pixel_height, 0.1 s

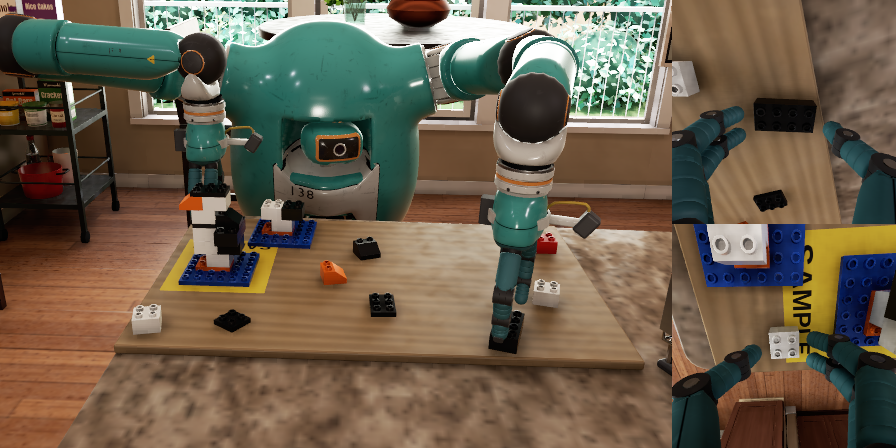R -188 385 977, 0 100 -1, -4 -1 -100, 43, tips 0 -30 145, 12 29 146, -12 29 146. L 201 388 697, -1 100 1, -36 0 -93, 75, tips 0 47 145, 12 -46 147, -12 -45 147. Base. Camera 438, 0 38 93, 100 -1 0

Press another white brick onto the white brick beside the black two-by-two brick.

R211222040500500500482t500511500i500489500m500489500 L505307050500500500499t500500500i500500500m500500500 B500500500
